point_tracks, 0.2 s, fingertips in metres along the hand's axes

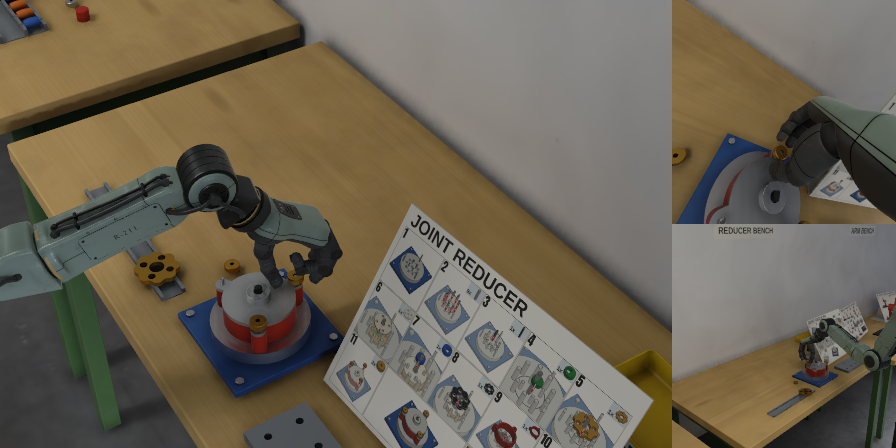R -62 73 1536, -1 75 66, 93 -23 28, 38, tips 20 28 149, 31 85 150, 8 84 150, -14 48 80. Base. Camera 1975, 0 -76 -66
0: (292.2, 210.5, 1.458)
1: (275.4, 276.5, 1.528)
2: (312.0, 267.0, 1.544)
3 thumb: (0.020, 0.028, 0.149)
4 index: (0.031, 0.085, 0.150)
5 middle: (0.008, 0.084, 0.150)
6 ring: (-0.014, 0.048, 0.080)
base: (0.000, 0.000, 0.000)

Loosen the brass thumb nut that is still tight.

0: (292.4, 210.3, 1.459)
1: (274.6, 272.8, 1.535)
2: (313.3, 270.4, 1.540)
